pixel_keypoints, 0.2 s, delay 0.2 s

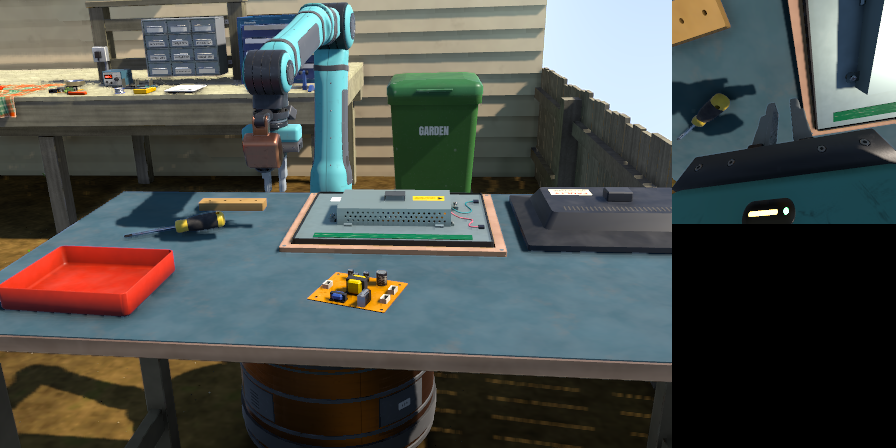R -123 -78 1291, 3 94 34, 99 2 -13, 19. Base. Camera 1296, -4 -94 -33

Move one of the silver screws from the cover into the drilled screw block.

R462351494460437503471442484 B500500500
